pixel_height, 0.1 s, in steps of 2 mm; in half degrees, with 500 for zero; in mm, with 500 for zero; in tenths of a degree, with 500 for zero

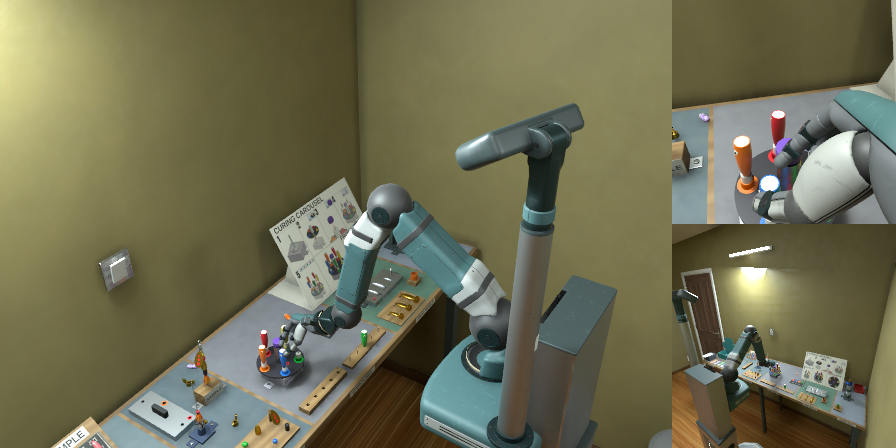R -190 1176 1350, -59 78 -22, -35 0 94, 16, tips 15 25 124, 15 68 126, 6 44 70. Base. Camera 1317, -2 51 86, 100 4 0

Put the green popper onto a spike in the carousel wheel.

R286338082502497493501t500500500i500501500m500500502 B500500500
